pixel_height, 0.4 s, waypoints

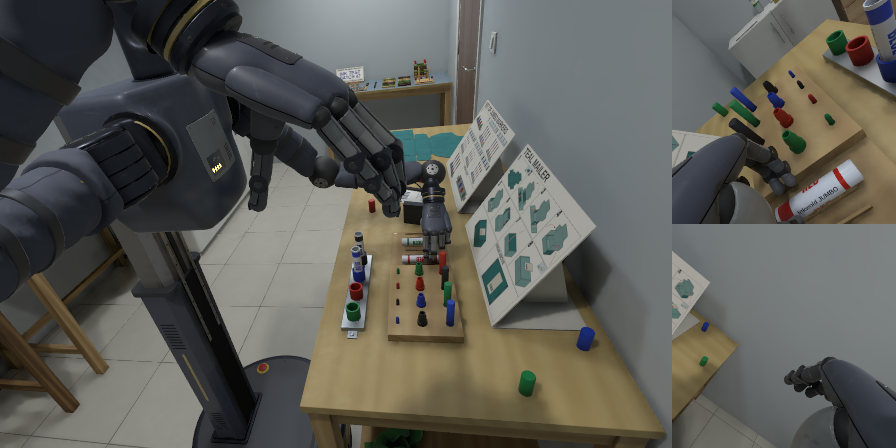R -32 138 279, 0 100 0, 99 0 -12, 96, tips 15 -12 123, 21 106 124, 4 106 125, -13 107 122, -28 104 102. L 179 617 808, -1 100 -9, 15 9 98, 27, tips 15 -26 124, 24 -68 126, 7 -68 126, -10 -40 66, -21 -39 59. Base. Camera 657, -7 52 85, 99 13 0

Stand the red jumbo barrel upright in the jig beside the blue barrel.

R321193519 L429256025500500499491t500496500i500506500m500505500r500500500l500500500 B500500500
